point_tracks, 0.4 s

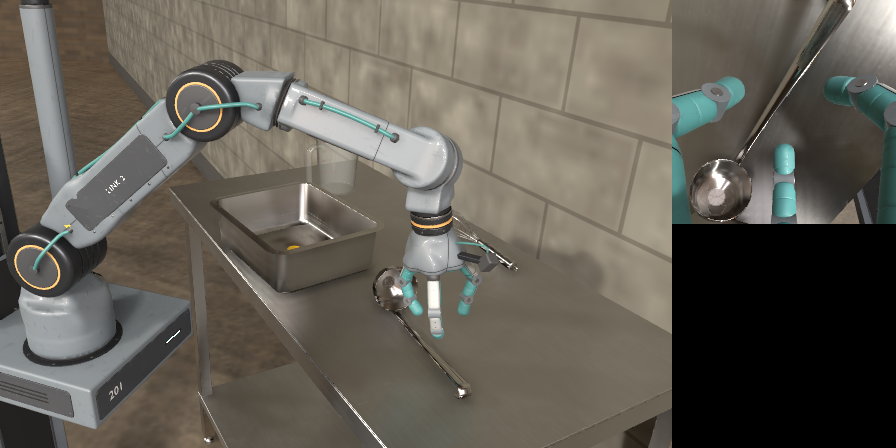R 159 139 954, 14 90 41, -94 25 -23, 64, tips 0 -40 147, 35 20 147, -35 20 147. Camera 604, 2 -92 -40
0: (432.8, 244.4, 0.904)
1: (462.8, 305.9, 0.963)
2: (413.5, 321.2, 0.944)
3: (0.000, -0.040, 0.147)
4: (0.035, 0.020, 0.147)
5: (-0.035, 0.020, 0.147)

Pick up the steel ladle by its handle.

0: (429.5, 259.0, 0.916)
1: (456.4, 319.9, 0.973)
2: (413.8, 333.4, 0.957)
3: (0.000, -0.034, 0.147)
4: (0.031, 0.017, 0.147)
5: (-0.031, 0.017, 0.147)
